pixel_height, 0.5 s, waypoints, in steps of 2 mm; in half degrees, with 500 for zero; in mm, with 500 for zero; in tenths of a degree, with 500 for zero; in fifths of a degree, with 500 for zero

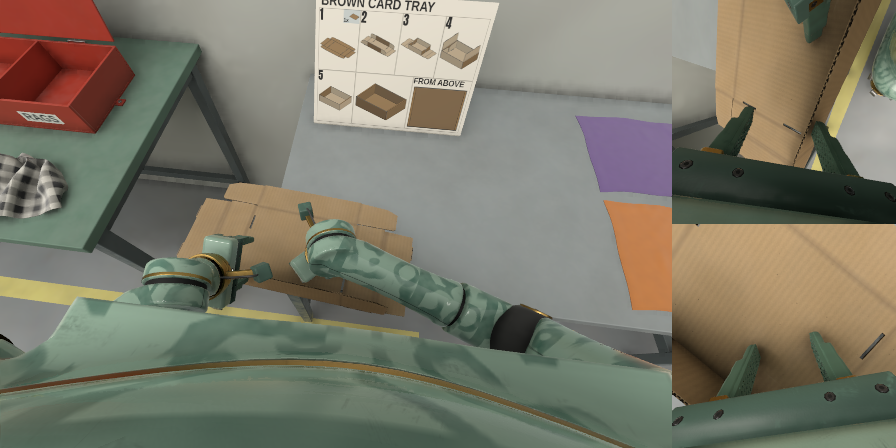R -50 603 221, -22 94 27, 78 0 63, 61. L -181 540 196, 9 86 50, -16 51 -85, 71. Base. Head 7 63. Camera 1400, 0 89 45, 100 0 0

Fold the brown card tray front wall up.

R313261394499500500499 L244258429501500500499 B500500500
